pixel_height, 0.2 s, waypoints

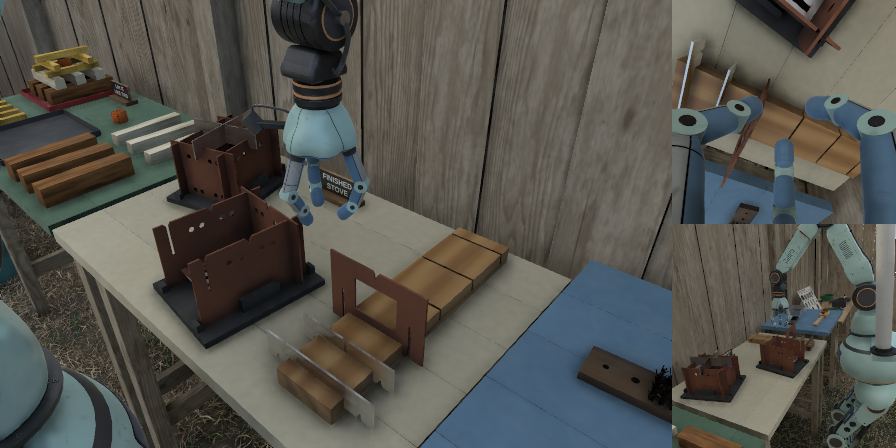R -30 369 618, -1 100 0, 71 1 70, 41, tips 0 -28 147, 24 14 147, -24 14 146. Base. Camera 543, -2 54 84, 100 3 0

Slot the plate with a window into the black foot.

R349223172499497499501t500500500i500500500m500500500
